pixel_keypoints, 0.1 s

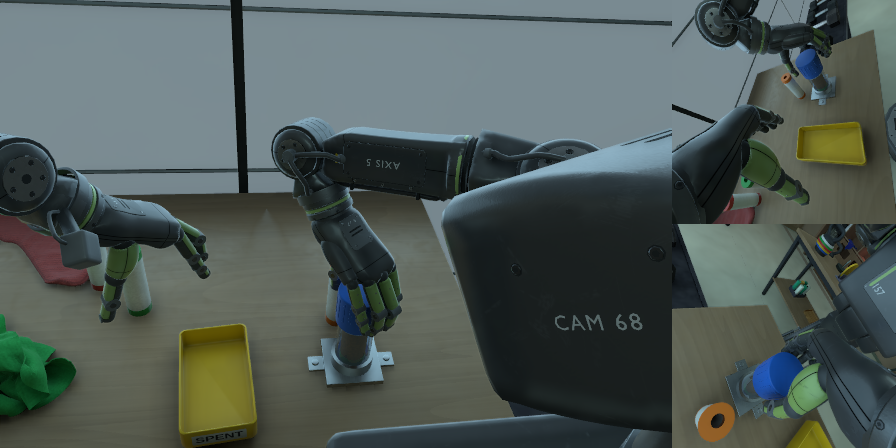R 33 103 728, -8 77 63, 72 48 -50, 72, tips 15 3 125, 21 91 126, 4 90 125, -13 91 122, -28 92 108. L -209 76 625, -8 77 63, -74 38 -56, 96, tips 15 12 123, 21 -106 124, 4 -106 125, -13 -107 122, -28 -104 102. Base. Camera 671, 8 -78 -63

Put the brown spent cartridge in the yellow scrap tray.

R535512501513579511537649488t500500500i500501500r500500500l500500500 L305473500 B500500500
